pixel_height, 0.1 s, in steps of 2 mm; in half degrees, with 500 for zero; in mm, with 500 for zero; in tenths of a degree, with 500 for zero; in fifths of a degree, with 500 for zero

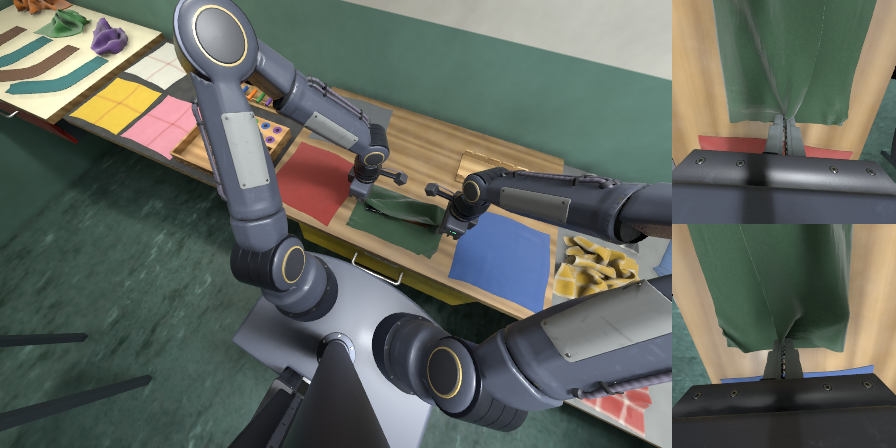R 301 611 251, 0 100 0, 44 0 90, 2. L 79 610 357, 0 100 0, -44 0 -90, 2. Base. Head 30 66. Camera 1464, 0 92 40, 100 0 0

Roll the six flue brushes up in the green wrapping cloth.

R439231426500500500501 L360198426500500500501 B500500500
